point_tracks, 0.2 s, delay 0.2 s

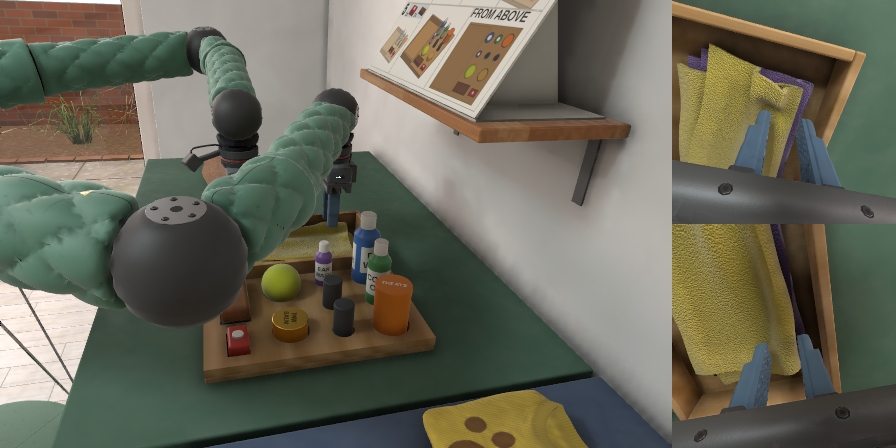R -12 -14 932, -5 90 44, -26 -44 86, 26. L -180 -2 890, -4 90 44, -26 -43 86, 26. Base. Camera 460, 4 -90 -44
0: (331.8, 158.8, 0.879)
1: (332.0, 221.1, 0.912)
2: (326.4, 211.2, 0.952)
10: (238.3, 162.3, 0.838)
11: (240.2, 217.0, 0.910)
12: (242.2, 227.5, 0.870)
base: (0.000, 0.000, 0.000)

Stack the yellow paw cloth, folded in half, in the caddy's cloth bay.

0: (333.7, 161.5, 0.870)
1: (333.5, 223.0, 0.908)
2: (329.2, 215.6, 0.938)
10: (238.0, 165.5, 0.825)
11: (240.1, 221.2, 0.895)
12: (241.9, 230.9, 0.859)
